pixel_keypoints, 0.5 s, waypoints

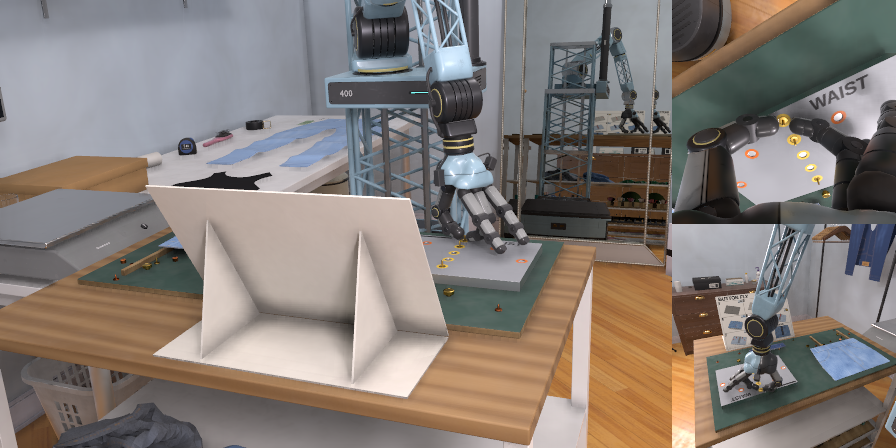R 260 29 1515, 11 97 24, 58 13 -80, 12, tips 0 -18 157, 30 123 159, 0 17 160, -30 120 161. Base. Camera 520, -7 -95 -29

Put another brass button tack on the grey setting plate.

R623429499621515500634518497t500500500i500502498m500500500r500502498 B500500500
